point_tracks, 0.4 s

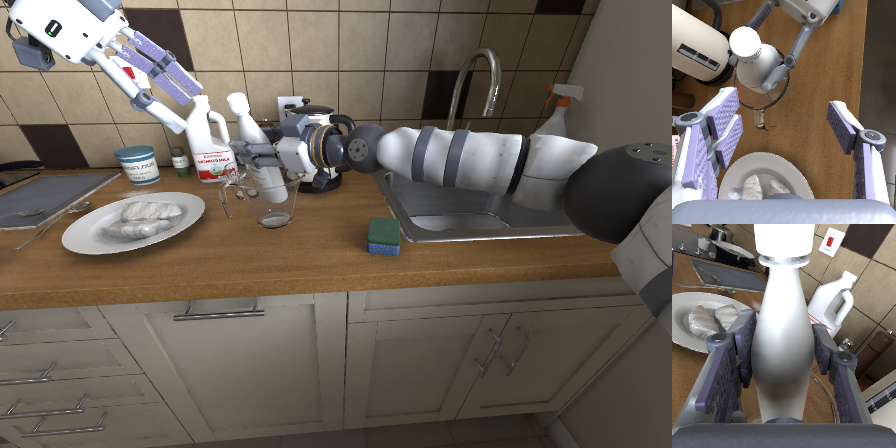R -154 -151 476, -87 -19 46, 43 -75 50, 48. L -221 -169 364, 51 45 74, 18 78 -60, 78. Camera 322, 0 -85 -53
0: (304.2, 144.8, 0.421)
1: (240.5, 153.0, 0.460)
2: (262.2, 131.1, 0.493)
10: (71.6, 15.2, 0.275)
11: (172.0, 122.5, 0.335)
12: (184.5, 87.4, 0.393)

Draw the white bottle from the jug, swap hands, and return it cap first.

0: (320.7, 88.5, 0.381)
1: (245.0, 106.5, 0.404)
2: (262.1, 91.7, 0.442)
10: (37.4, 47.8, 0.277)
11: (157.5, 128.2, 0.319)
12: (169.7, 97.3, 0.383)
